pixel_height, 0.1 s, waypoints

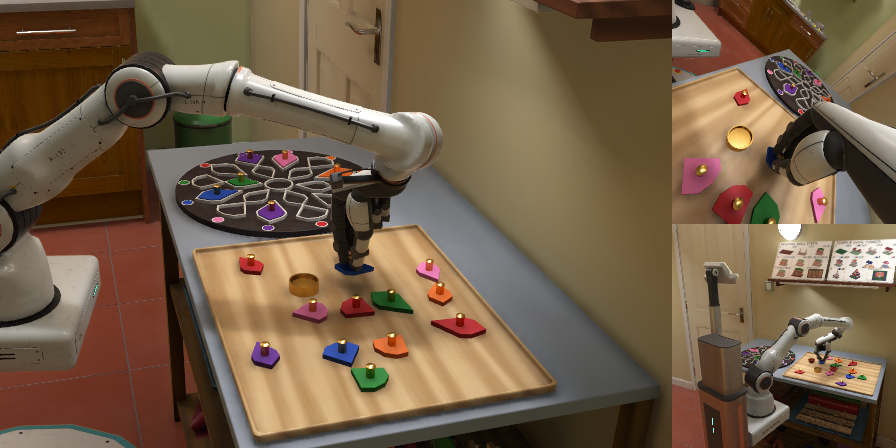R 49 726 1386, 0 100 0, -40 0 92, 4, tips 22 53 177, 34 80 178, 9 77 178, -14 58 85, -30 57 77. Base. Camera 789, 1 43 90, 100 -2 0

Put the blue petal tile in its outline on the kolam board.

R351241082500511500496t500506498i500497499m500496498r499501497l500501498 B500500500
